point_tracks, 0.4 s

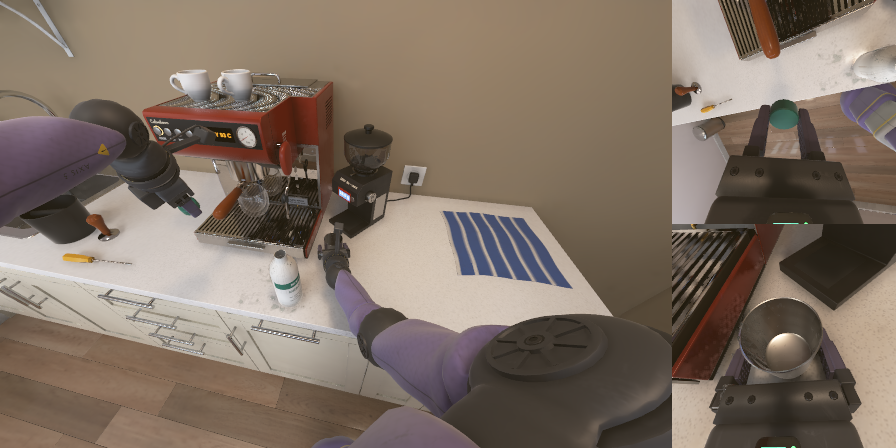R -11 75 710, -10 -29 95, 99 -7 8, 68. L -279 -37 421, -11 40 91, 77 62 -18, 31. Camera 544, 0 -75 -67
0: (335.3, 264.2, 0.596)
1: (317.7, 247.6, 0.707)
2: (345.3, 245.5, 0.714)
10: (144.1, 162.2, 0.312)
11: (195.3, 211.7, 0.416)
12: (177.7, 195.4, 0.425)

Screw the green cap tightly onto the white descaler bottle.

0: (335.4, 264.1, 0.596)
1: (317.8, 247.6, 0.707)
2: (345.4, 245.5, 0.714)
10: (144.2, 162.5, 0.313)
11: (189.9, 206.9, 0.420)
12: (183.0, 200.5, 0.424)
